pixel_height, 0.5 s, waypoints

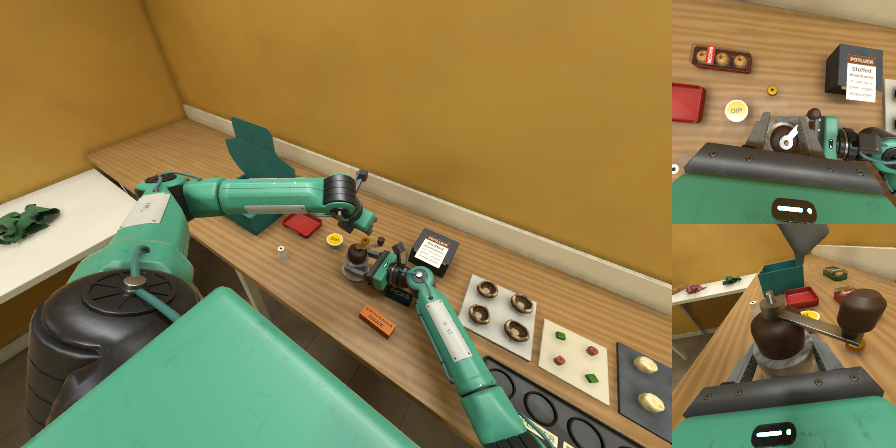R 61 631 480, -79 25 56, 57 0 82, 73. L 74 516 510, 32 86 39, 78 0 -63, 41. Base. Head 37 44. Camera 689, 0 70 71, 100 0 0

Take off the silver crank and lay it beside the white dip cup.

R355259059500500500492 L359236169514529485500 B500500500
